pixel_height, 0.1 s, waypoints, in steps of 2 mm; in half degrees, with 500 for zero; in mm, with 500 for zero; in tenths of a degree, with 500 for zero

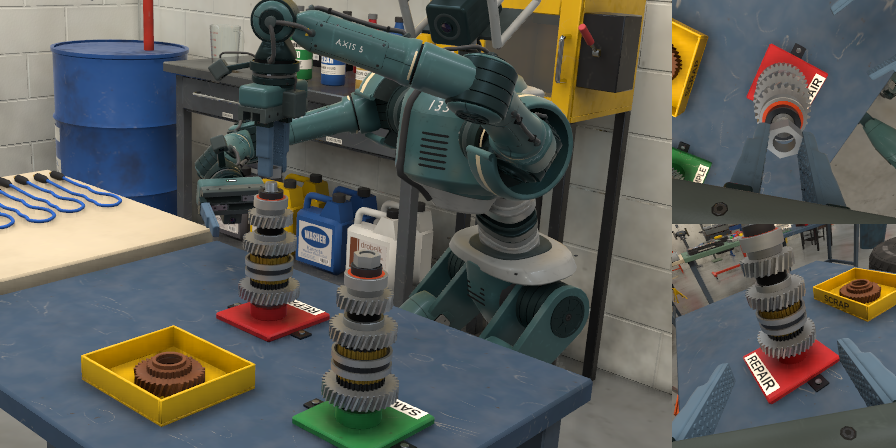R -126 449 1453, 34 26 -90, -94 0 -35, 92. L -79 318 1331, 0 100 2, 50 -1 87, 26. Base. Camera 1362, 1 29 96, 100 -4 0

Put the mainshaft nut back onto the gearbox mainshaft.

R245225456499500500500 L272168519500499500474 B500500500
